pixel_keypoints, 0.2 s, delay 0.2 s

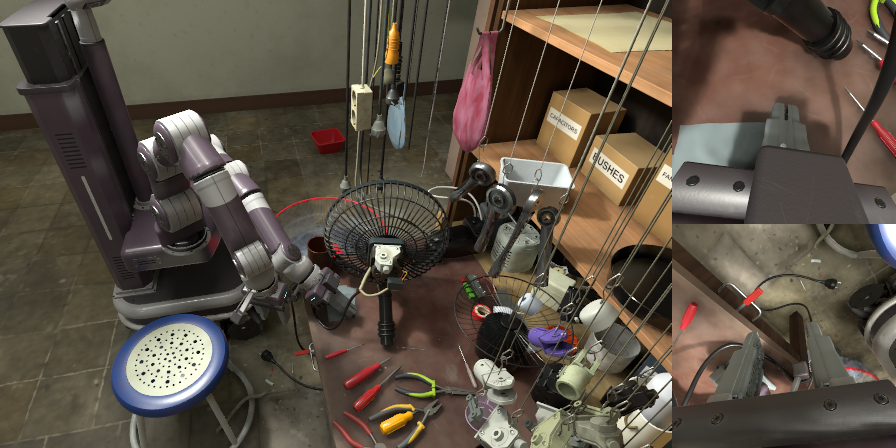R -145 217 1009, 10 66 74, -95 -16 27, 44. L 38 228 1118, 74 64 20, -32 60 -73, 2. Camera 915, 0 -77 -64

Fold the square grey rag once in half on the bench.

R428593500 L476587505508636499512620510
